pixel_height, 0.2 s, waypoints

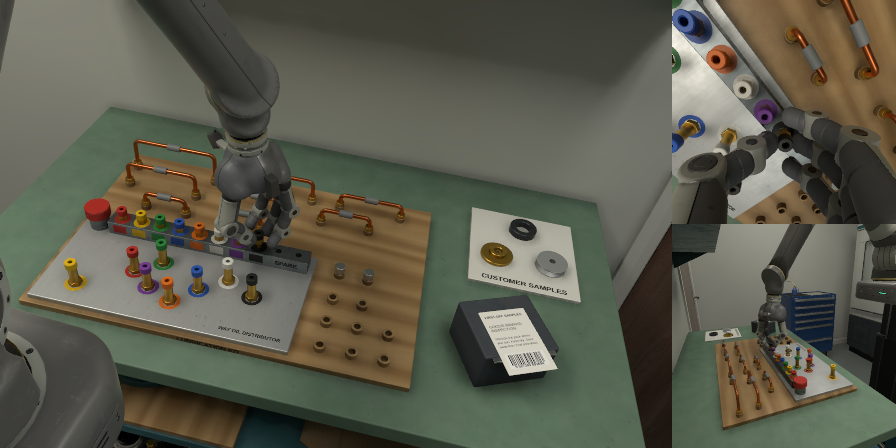R -67 672 746, 8 99 6, 76 -10 64, 13, tips 0 -18 176, 30 6 177, 0 18 178, -30 9 177. Base. Camera 758, 6 65 75, 100 -9 0

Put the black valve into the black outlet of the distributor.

R256231083500500500487t500503499i500501501m500496499r500501500
